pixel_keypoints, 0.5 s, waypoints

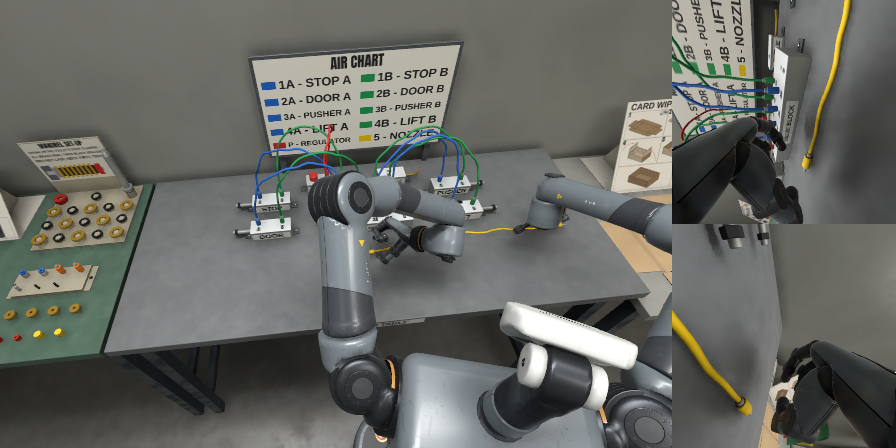R 666 -44 1046, 79 34 51, 6 -87 49, 9, tips 17 28 108, 26 64 109, 6 44 75, -13 41 66. L 108 62 985, -73 51 46, 19 79 -58, 32, tips 17 -13 112, 27 -80 113, 6 -44 75, -13 -40 67. Base. Camera 854, -3 -64 -77

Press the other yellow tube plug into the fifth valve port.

R704452500725484498723468502t500500500i500499500m500500500r500501499 L566492505533531514530516498t501485493i499515493m500500498r500499498 B500500500
